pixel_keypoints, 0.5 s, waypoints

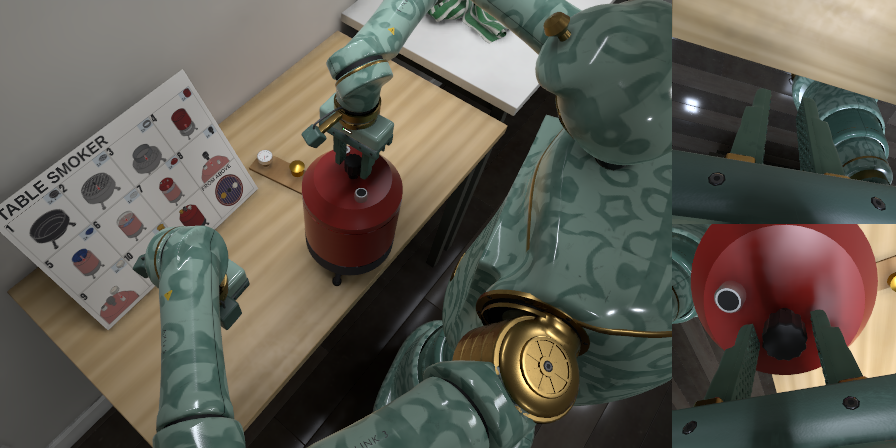R 30 -104 879, -1 51 86, -80 -52 30, 42. L -172 151 769, 0 53 85, 58 -69 43, 22. Base. Camera 1812, 1 -51 -86

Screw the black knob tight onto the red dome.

R519336500522413508511405493 L368600501 B500500500
